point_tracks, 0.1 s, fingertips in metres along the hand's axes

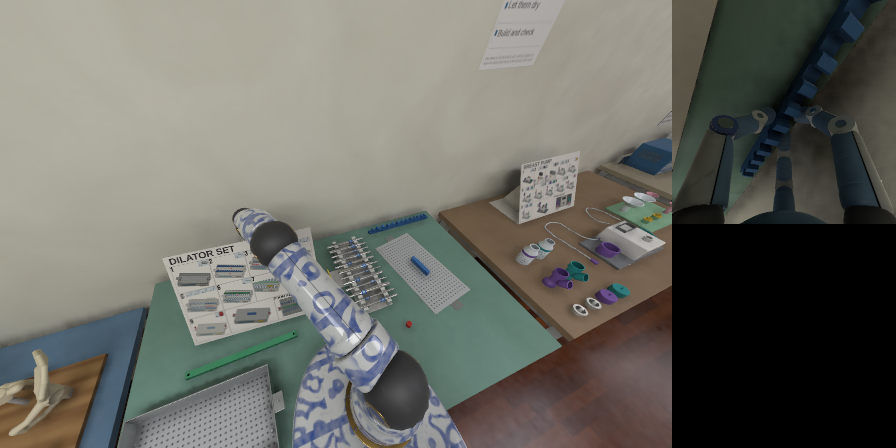R -314 136 935, -6 61 79, -34 -76 56, 25, tips 0 -20 147, 18 10 147, -18 11 147. Base. Camera 768, 0 -72 -70
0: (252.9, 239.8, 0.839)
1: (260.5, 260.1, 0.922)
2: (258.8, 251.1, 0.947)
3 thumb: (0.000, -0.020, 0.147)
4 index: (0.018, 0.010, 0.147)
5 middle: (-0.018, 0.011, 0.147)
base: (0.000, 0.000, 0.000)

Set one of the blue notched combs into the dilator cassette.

0: (252.9, 239.8, 0.839)
1: (260.4, 260.1, 0.922)
2: (258.9, 251.1, 0.947)
4 index: (0.016, 0.009, 0.147)
5 middle: (-0.016, 0.009, 0.147)
